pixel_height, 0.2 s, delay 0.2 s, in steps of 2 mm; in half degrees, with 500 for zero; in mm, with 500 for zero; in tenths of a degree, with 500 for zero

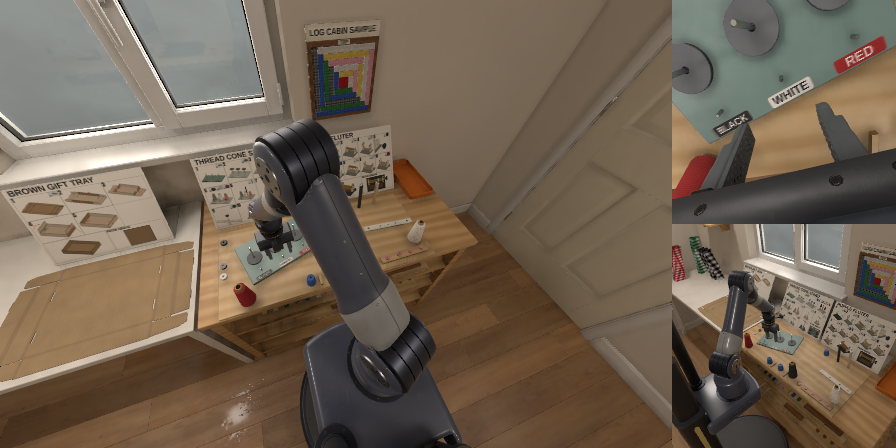R -196 679 419, -1 100 1, 91 0 41, 60. Base. Camera 1533, 0 78 63, 100 0 0

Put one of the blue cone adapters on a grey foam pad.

R310257422500507499494 B500500500
